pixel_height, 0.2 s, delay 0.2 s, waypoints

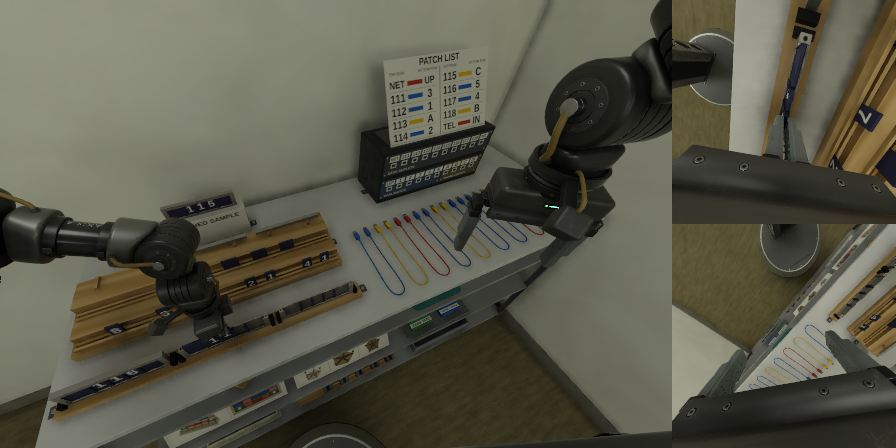R 244 305 236, 0 100 0, -97 0 24, 110. L -271 629 247, 0 100 0, -40 0 92, 4. Camera 710, 0 73 68, 100 0 0

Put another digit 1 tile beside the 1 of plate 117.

R503248405 L222329075500500500518
